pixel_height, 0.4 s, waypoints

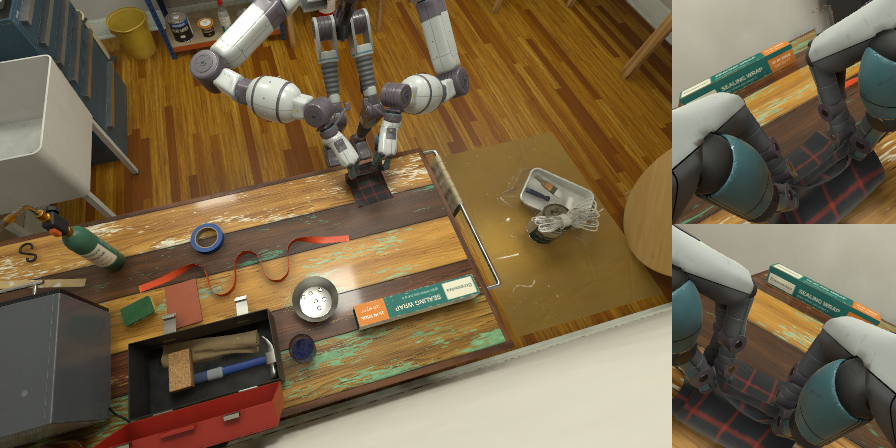R 67 1103 766, 23 97 0, 43 -10 -90, 0, tips 19 48 154, 29 62 154, 6 63 155. L 154 1106 795, -20 97 -12, -10 10 99, 0, tips 21 -48 154, 31 -64 155, 4 -60 154. Base. Camera 1192, 0 90 44, 100 0 0

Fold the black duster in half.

R355177080523500507501t506532486i499480491m501490495 L379170078523499507500t503467486i497523490m502509495 B501500500
